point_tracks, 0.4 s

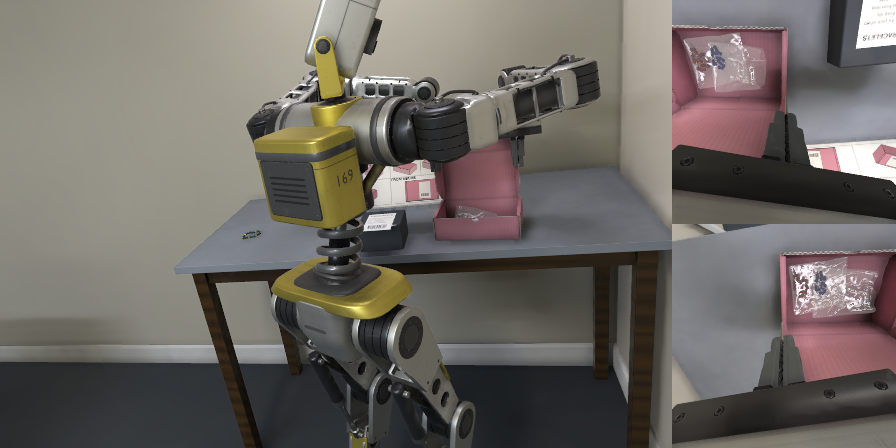R 469 -160 1323, 18 91 38, -97 11 20, 2. L 273 -156 1406, 19 91 38, -83 -6 56, 2. Base. Camera 571, -17 -92 -35
0: (514.8, 115.0, 1.278)
1: (521.5, 160.4, 1.321)
2: (512.6, 161.5, 1.326)
10: (429.5, 123.1, 1.360)
11: (431.2, 166.1, 1.412)
12: (438.6, 166.1, 1.400)
base: (0.000, 0.000, 0.000)

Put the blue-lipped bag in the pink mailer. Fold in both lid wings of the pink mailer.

0: (509.5, 126.8, 1.245)
1: (517.4, 168.7, 1.306)
2: (509.1, 169.2, 1.315)
10: (431.0, 133.7, 1.319)
11: (434.0, 173.5, 1.389)
12: (441.5, 172.8, 1.382)
